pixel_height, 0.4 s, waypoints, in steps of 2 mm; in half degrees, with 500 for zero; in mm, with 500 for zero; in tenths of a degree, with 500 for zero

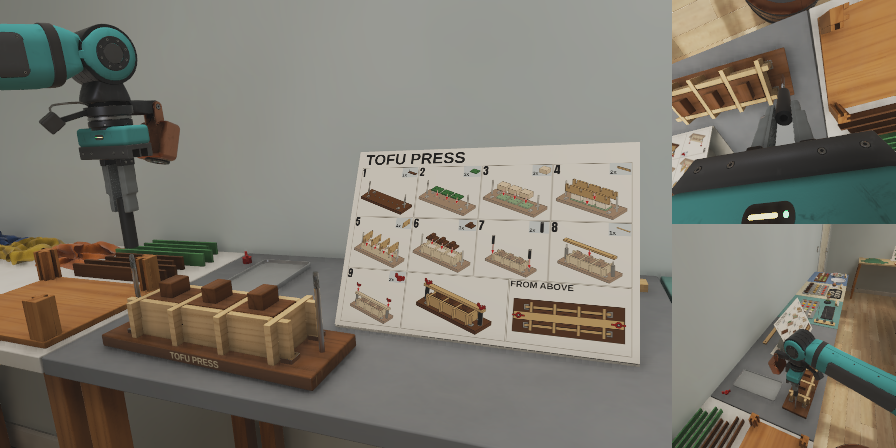R -347 116 780, -1 100 1, -88 -1 47, 21. Base. Camera 1185, -2 22 98, 100 7 0

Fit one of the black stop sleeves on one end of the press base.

R122207532499498499490 B500500500
